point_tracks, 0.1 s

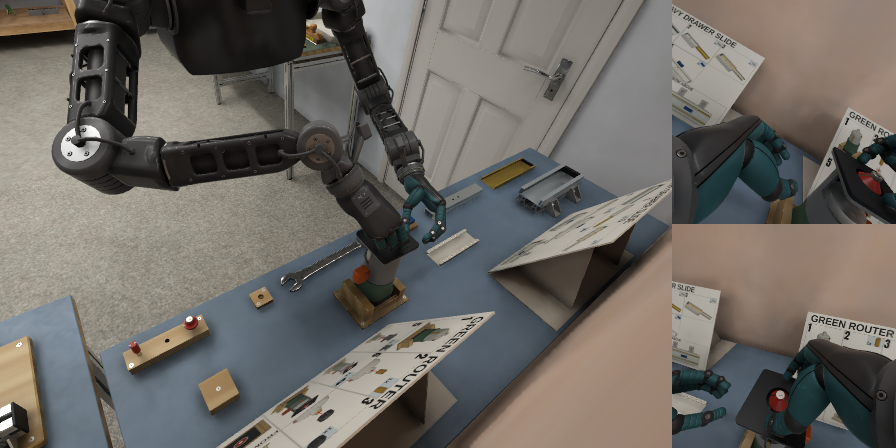R 100 23 669, 28 48 83, 57 61 -55, 36, tips 17 10 124, 15 78 125, 6 44 75, -10 40 66. L 177 18 770, -39 88 -26, -91 -34 23, 30, tips 15 -24 125, 21 -69 125, 4 -69 125, -12 -70 122. Camera 695, 9 -70 -71
0: (376.2, 201.0, 0.569)
1: (378.5, 225.8, 0.684)
2: (397.9, 244.5, 0.653)
3: (0.017, 0.010, 0.124)
4: (0.015, 0.078, 0.125)
5: (0.006, 0.044, 0.075)
6: (-0.010, 0.040, 0.066)
10: (433.8, 184.5, 0.802)
11: (405.1, 227.6, 0.776)
12: (427.3, 235.5, 0.764)
13: (0.015, -0.024, 0.125)
14: (0.021, -0.069, 0.125)
15: (0.004, -0.069, 0.125)
16: (-0.012, -0.070, 0.122)

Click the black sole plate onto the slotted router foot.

0: (373.4, 208.6, 0.587)
1: (378.0, 234.2, 0.698)
2: (391.6, 247.9, 0.675)
3: (0.012, 0.018, 0.124)
4: (0.014, 0.082, 0.126)
10: (433.4, 184.1, 0.803)
11: (404.8, 227.1, 0.777)
12: (426.9, 234.9, 0.766)
14: (0.021, -0.069, 0.126)
15: (0.004, -0.068, 0.125)
16: (-0.012, -0.069, 0.122)
